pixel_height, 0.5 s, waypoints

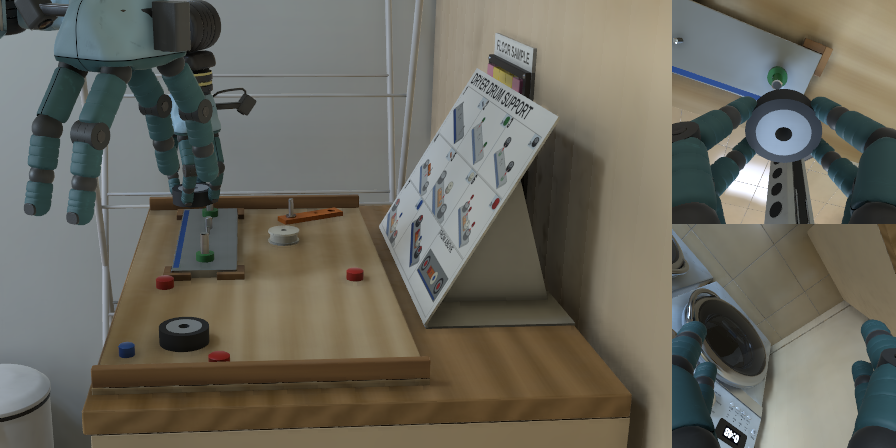R -142 168 662, 0 100 0, 50 0 87, 112, tips 19 -66 131, 19 66 131, -19 66 131, -19 -66 131. L -191 346 1307, 1 100 0, 43 0 -90, 38, tips 19 27 130, 19 -27 131, -19 -29 131, -19 28 131. Base. Camera 473, 0 29 96, 100 -1 0

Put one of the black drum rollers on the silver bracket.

R129179304i500500500m500500500 L202203102500500501485t499483495i500529489m500530489r500471489 B500500500
